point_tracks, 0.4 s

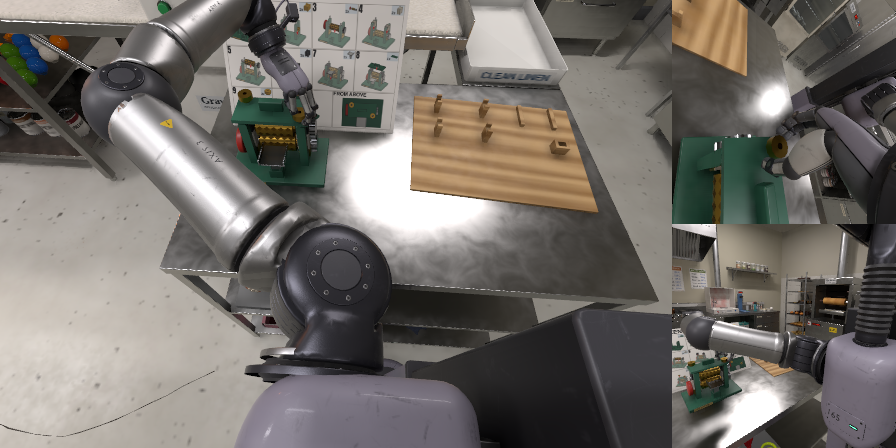R -71 -220 598, 0 50 86, 65 66 -38, 37, tips 12 14 104, 20 64 105, 5 64 105, -8 34 54. Base. Head -86 60. Camera 571, 0 -50 -87
0: (291.3, 50.3, 0.494)
1: (290.1, 103.6, 0.608)
2: (307.7, 118.7, 0.587)
3: (0.012, 0.014, 0.104)
4: (0.020, 0.064, 0.105)
5: (0.005, 0.064, 0.105)
6: (-0.008, 0.034, 0.054)
base: (0.000, 0.000, 0.000)
head: (-1.498, 1.048)

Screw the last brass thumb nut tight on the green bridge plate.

0: (291.2, 50.9, 0.494)
1: (283.8, 111.2, 0.598)
2: (312.8, 111.6, 0.598)
3: (0.013, 0.014, 0.104)
6: (-0.009, 0.034, 0.055)
